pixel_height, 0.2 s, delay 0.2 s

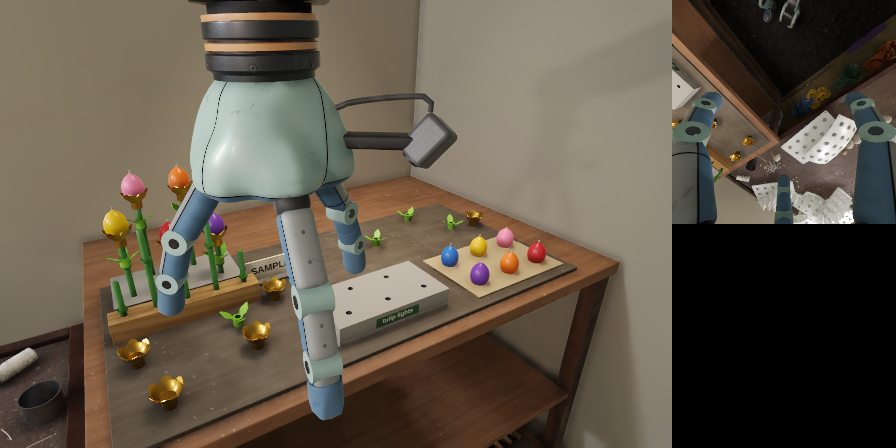R -39 169 239, 0 100 0, -62 0 -79, 142, tips 0 -82 147, 71 41 147, -71 41 147. Base. Camera 452, -1 41 91, 100 2 0

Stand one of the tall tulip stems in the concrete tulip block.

R279304282500500500500 B587497500
